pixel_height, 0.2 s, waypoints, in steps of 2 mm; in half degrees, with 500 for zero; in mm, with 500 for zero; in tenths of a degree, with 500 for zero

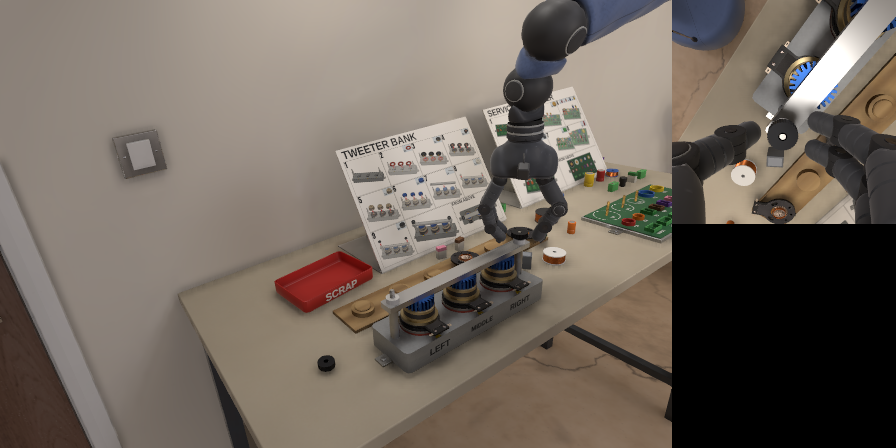R 309 388 768, 0 100 0, -91 0 41, 44, tips 0 -34 176, 15 32 178, -15 32 178. Base. Camera 1382, -4 40 92, 99 11 0

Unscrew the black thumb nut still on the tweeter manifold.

R519229497500500500491t500507500i500492500m500493500 B500500500
